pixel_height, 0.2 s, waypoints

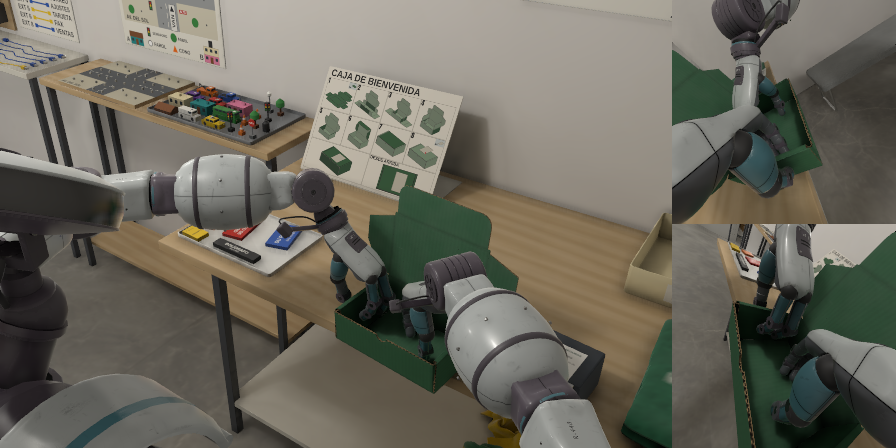R 149 875 996, 2 100 0, -15 0 99, 47, tips 21 25 153, 30 93 154, 6 92 154. L 33 851 1071, -1 100 1, -85 -2 52, 20, tips 23 -41 151, 30 -78 152, 6 -84 153. Base. Camera 898, -1 52 85, 100 1 0

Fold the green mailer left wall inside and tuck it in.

R418346008501500500496t501504500i500500500m500500500 L359307035500512499481t500489497i499507498m500504499 B500500500
